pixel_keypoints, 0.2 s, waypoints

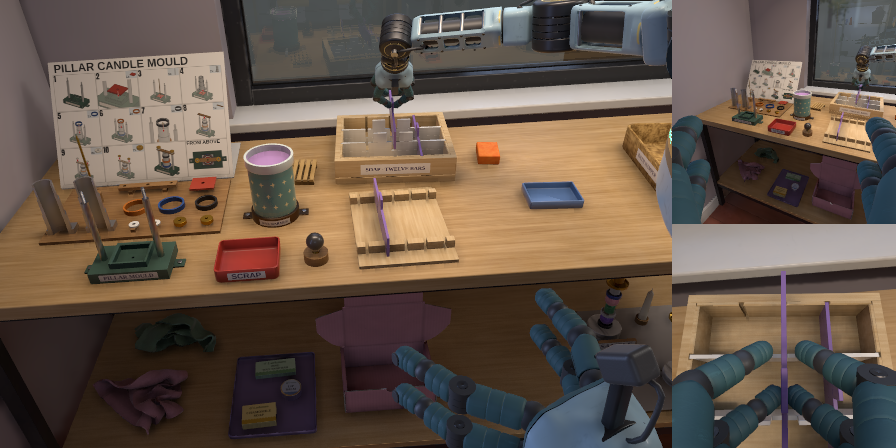R 134 -302 1341, 5 34 94, 100 -2 -5, 15, tips 19 -15 131, 19 16 131, -19 8 129, -19 -8 129. L 112 96 431, -45 -42 79, 89 -27 36, 112, tips 19 66 131, 19 -66 131, -19 -66 131, -19 66 131. Base. Camera 677, -5 -82 -57

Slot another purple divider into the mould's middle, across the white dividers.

R557273505546318505563317505t500500500i500500500m500484492r500515492 L774858500709642500573732500 B500500500
